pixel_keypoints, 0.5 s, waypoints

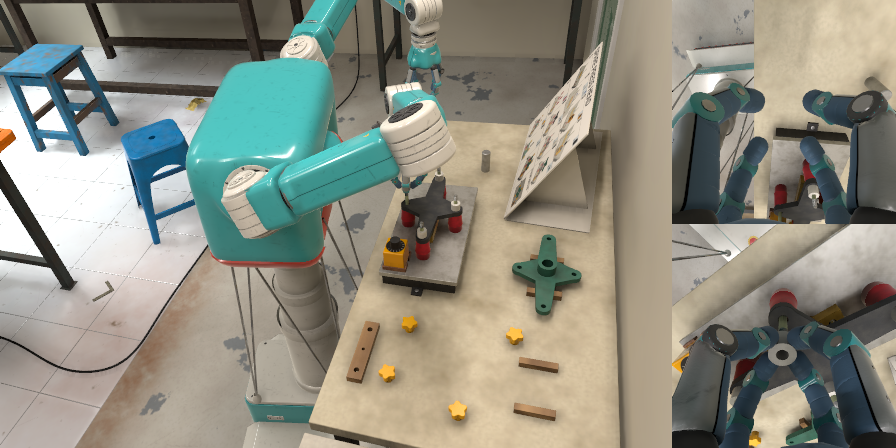R 157 -90 1324, 10 72 69, 99 -1 -14, 14, tips 0 -14 122, 13 0 123, 0 13 123, -14 0 123. L 227 -342 1520, 11 75 65, 84 -43 34, 41, tips 0 27 123, 27 0 123, 0 -27 123, -27 0 124. Base. Camera 983, -13 -74 -66

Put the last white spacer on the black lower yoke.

R569379504565444504573444505t500508496i487500493m499489494r513499493 L586233500597292501577306499t500500501i501500500m500500500r500500500
